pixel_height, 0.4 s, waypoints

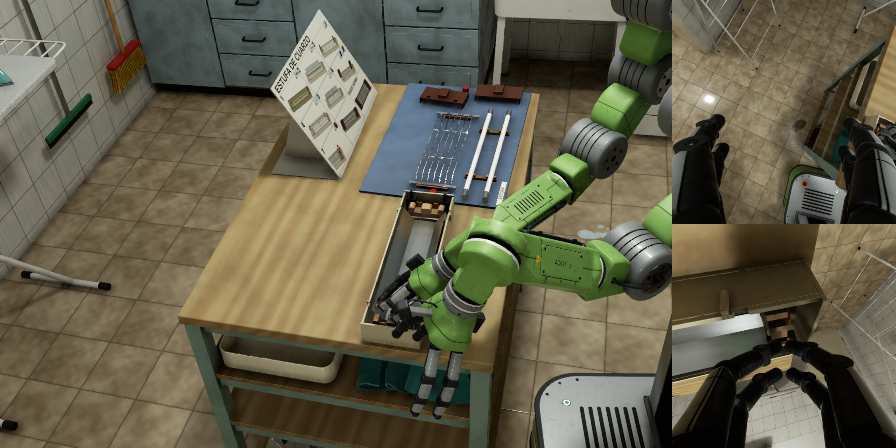R -11 1174 1088, -72 69 4, -26 -21 -94, 3, tips 18 -9 147, 18 9 147, -18 10 147, -18 -10 147. L 29 973 769, -44 90 -4, -12 -1 99, 126, tips 18 74 147, 18 -74 147, -18 -74 147, -18 74 147. Base. Camera 1246, -7 65 75, 99 10 0

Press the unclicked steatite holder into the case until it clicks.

R389313053500500499501t500500500i500500500m500500500r500499499 L417368274 B500500500
